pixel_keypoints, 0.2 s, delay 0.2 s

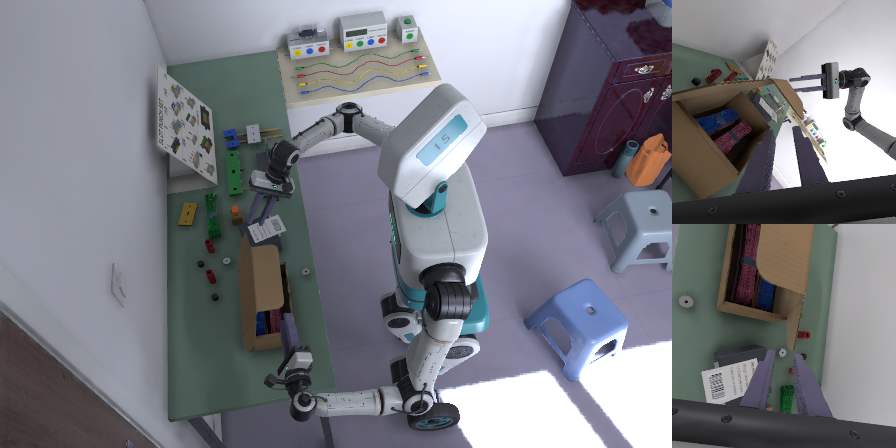R -252 -13 1797, -41 76 51, -87 -17 -46, 26. L -142 276 1626, -22 -73 65, 41 -67 -62, 26. Base. Camera 1673, -5 -58 -81

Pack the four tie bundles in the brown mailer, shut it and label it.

R433448500 L459687474451635493442653481 B500500500
